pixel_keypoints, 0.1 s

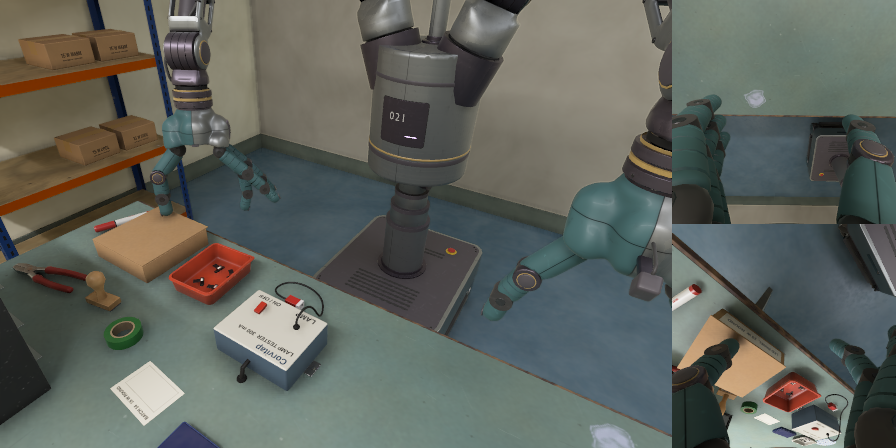R -325 -52 1019, -2 91 42, 98 -8 21, 161, tips 0 -95 232, 37 164 206, 0 95 235, -37 167 203. L 333 153 541, -2 84 54, -85 -30 43, 202, tips 0 120 232, 37 -117 235, 0 -117 235, -37 -117 235. Camera 1347, 2 -84 -54

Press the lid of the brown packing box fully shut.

R361384489324462488412451492t500480499m500515500r500496503 L783565500t500500500i500500500m500500500r500500500
